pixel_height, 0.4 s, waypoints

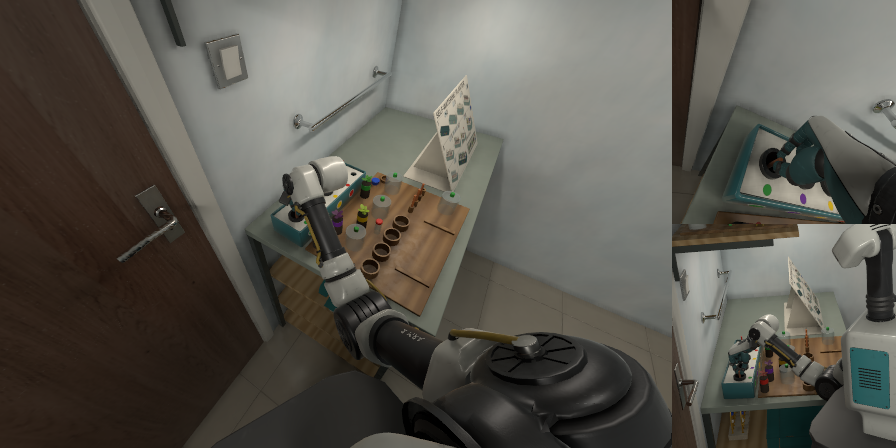R -103 530 536, -6 100 7, -67 -9 73, 0, tips 15 37 125, 16 55 126, 6 44 65, -10 41 57, -22 42 52. Base. Head -28 45. Camera 623, 2 74 67, 100 -2 0

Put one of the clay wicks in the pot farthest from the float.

R295210087t501509497i502491496m500500500r500500500l500500500 B500500500
